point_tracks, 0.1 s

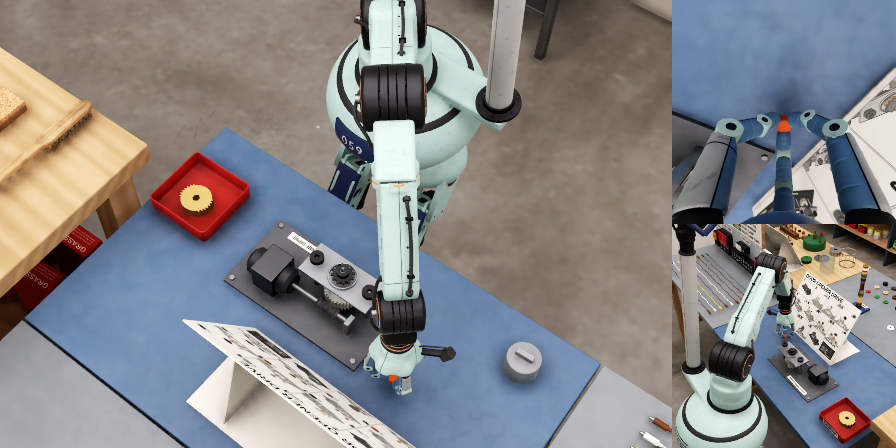R 106 281 1819, 0 55 83, -61 66 -44, 13, tips 0 -14 146, 12 7 146, -14 7 146. Base. Camera 1711, 0 -55 -84
0: (395.7, 346.2, 1.719)
1: (397.8, 369.2, 1.826)
2: (387.4, 382.2, 1.811)
3: (0.000, -0.014, 0.146)
4: (0.012, 0.007, 0.146)
5: (-0.014, 0.007, 0.146)
base: (0.000, 0.000, 0.000)

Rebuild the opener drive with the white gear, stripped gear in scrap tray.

0: (396.9, 335.4, 1.684)
1: (396.9, 361.9, 1.788)
2: (390.5, 370.0, 1.779)
3: (0.000, -0.006, 0.142)
4: (0.001, 0.001, 0.140)
5: (-0.002, 0.001, 0.140)
